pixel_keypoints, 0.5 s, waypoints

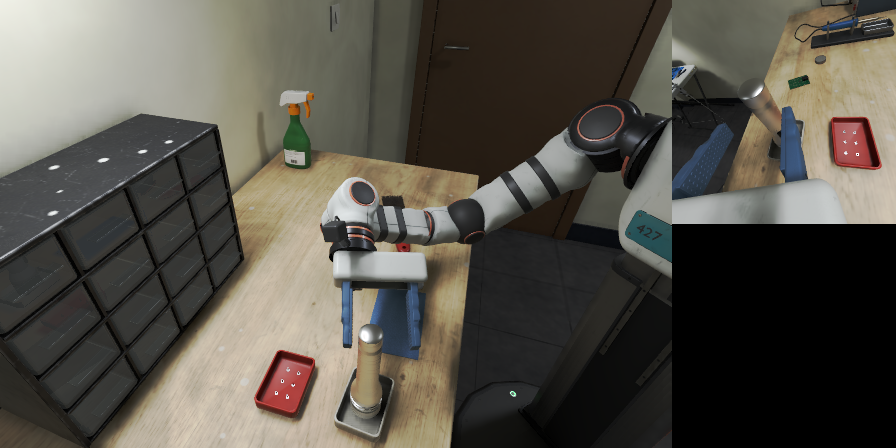R 21 147 486, -3 86 -50, -100 -2 2, 74. Camera 534, 0 -80 -59

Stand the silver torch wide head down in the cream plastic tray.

R515461533
